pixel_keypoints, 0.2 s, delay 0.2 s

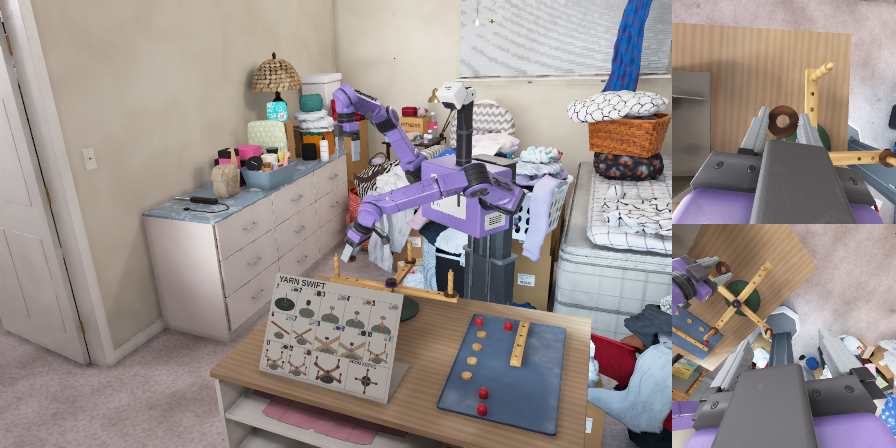R 44 -253 1934, 6 94 34, -52 -27 81, 94. L 47 108 1832, -34 75 57, 57 -31 76, 41. Base. Camera 1770, -6 -94 -34

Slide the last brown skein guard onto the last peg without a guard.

R509347500519400500503392500 L506497545503529544493536554 B500500500
